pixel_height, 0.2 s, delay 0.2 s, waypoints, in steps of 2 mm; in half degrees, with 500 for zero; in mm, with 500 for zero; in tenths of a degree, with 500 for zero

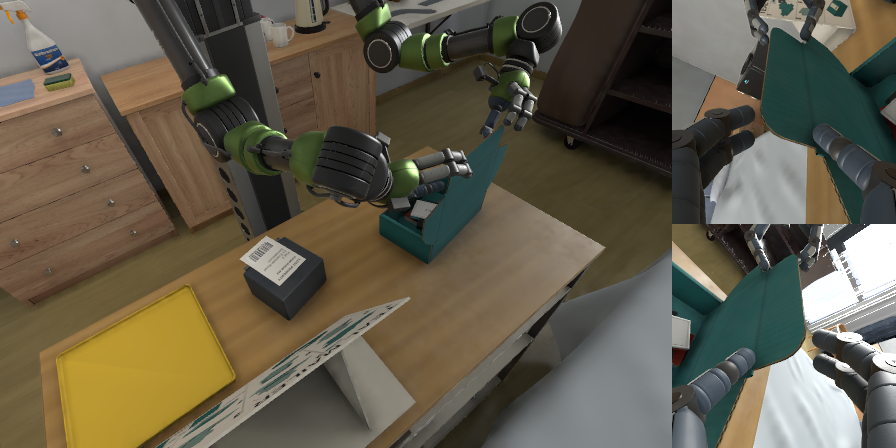R 160 379 459, 88 28 38, 41 -85 -34, 48, tips 0 -33 145, 12 31 147, -12 32 147. L 291 381 589, -34 26 -90, -33 87 38, 48, tips 0 33 146, 12 -32 147, -12 -32 146. Base. Camera 1430, -6 72 69, 100 8 0

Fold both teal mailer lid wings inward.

R442181517468496486501t500500500i500500500m500500500 L494136517491508471501t500500499i500500500m500501500 B500500500
